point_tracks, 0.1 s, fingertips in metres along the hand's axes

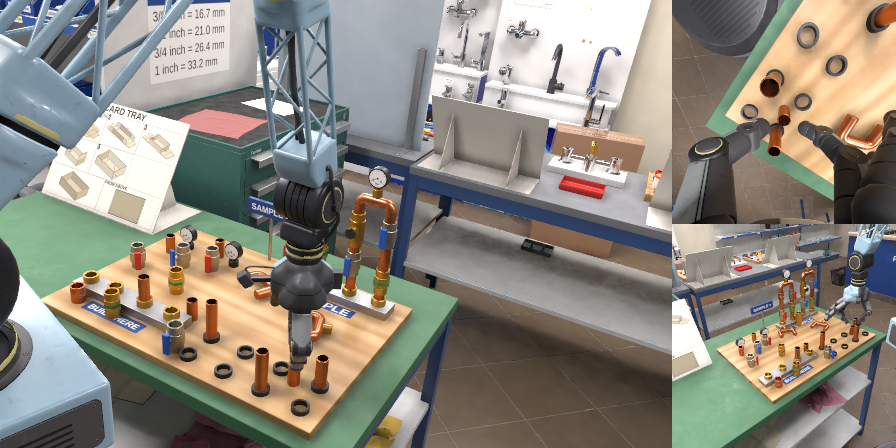R -68 209 1003, -10 90 43, -13 -44 89, 38, tips 0 -31 175, 30 125 157, 0 30 178, -30 124 157. Base. Camera 718, 9 -90 -42
0: (300.2, 285.9, 0.952)
1: (296.3, 356.9, 0.978)
2: (293.8, 335.8, 1.029)
3 thumb: (0.000, -0.031, 0.175)
4 index: (0.030, 0.125, 0.157)
5 middle: (0.000, 0.030, 0.178)
6 ring: (-0.030, 0.124, 0.157)
base: (0.000, 0.000, 0.000)

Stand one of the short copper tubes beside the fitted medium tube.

0: (299.5, 287.2, 0.953)
1: (296.0, 358.1, 0.979)
2: (293.5, 337.0, 1.030)
4 index: (0.030, 0.125, 0.156)
5 middle: (0.000, 0.029, 0.178)
6 ring: (-0.030, 0.124, 0.158)
